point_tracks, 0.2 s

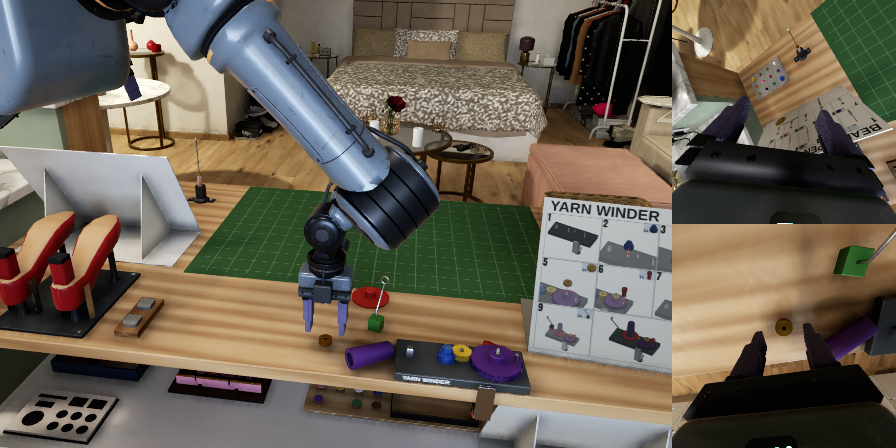R -20 192 1025, -2 90 43, 99 8 -12, 53. L -502 -339 1274, -2 50 86, 61 69 -39, 94. Base. Camera 661, 2 -90 -43
0: (325.5, 269.2, 0.974)
1: (305.9, 321.7, 1.030)
2: (343.5, 325.6, 1.021)
10: (105.7, 39.7, 1.170)
11: (134.4, 94.5, 1.252)
12: (112.6, 66.1, 1.296)
base: (0.000, 0.000, 0.000)

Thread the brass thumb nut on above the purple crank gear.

0: (325.5, 270.0, 0.974)
1: (305.9, 322.4, 1.030)
2: (343.5, 326.3, 1.022)
